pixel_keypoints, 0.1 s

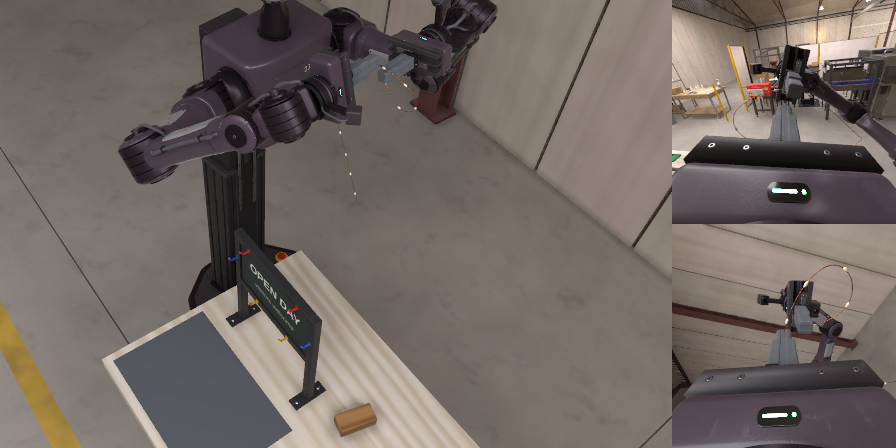R 61 -277 1165, 67 -53 52, 15 78 61, 0. L 88 -261 1191, -67 53 -52, -74 -42 53, 0. Camera 1516, 8 -65 -76

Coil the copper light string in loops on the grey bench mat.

R490304496537251496538267496 L589220492543254489551265494
